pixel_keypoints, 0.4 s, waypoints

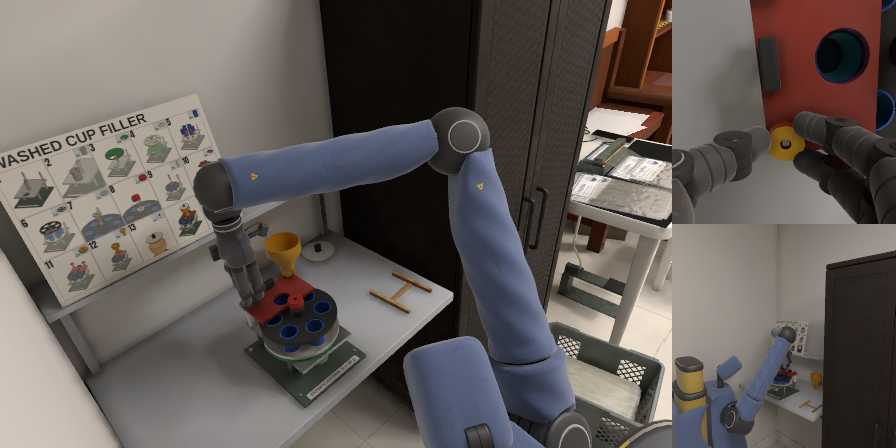R -203 160 1023, 10 84 53, 56 39 -73, 16, tips 0 -21 176, 15 16 177, -15 18 178. Base. Camera 838, -10 -84 -54

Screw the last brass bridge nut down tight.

R399540499412598495409607504t500518492i500488495m500483493 B500500500
